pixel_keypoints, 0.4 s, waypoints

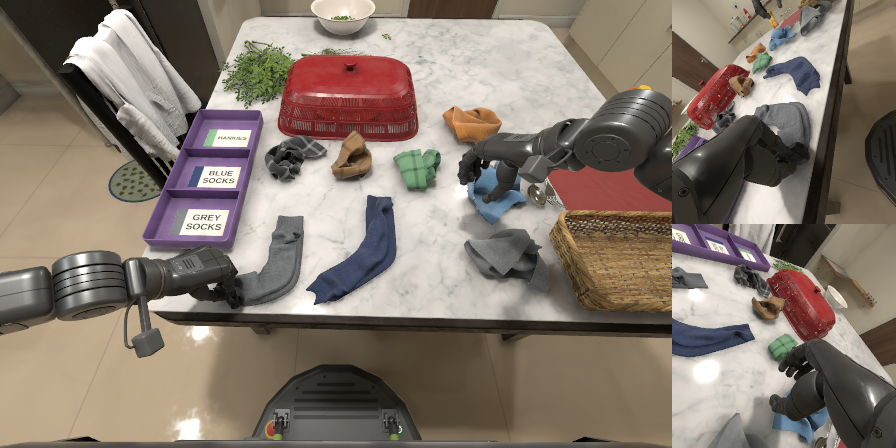R 262 -68 547, 0 55 83, -50 -72 48, 36, tips 15 21 124, 21 73 125, 4 72 125, -12 73 121, -28 75 110. L -206 126 560, 5 51 86, -76 58 -30, 0, tips 17 -34 125, 22 -49 125, 4 -45 125, -13 -47 122, -27 -49 109. Base. Head 0 52. Camera 561, 0 -55 -84

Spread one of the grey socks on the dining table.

R671367500650458503630431498t500500500i500500500m500500500r500500500l500500500 L386535529389596493398588502t500481493i498511496m501502499r500499500l500500500 B500500500 E499499
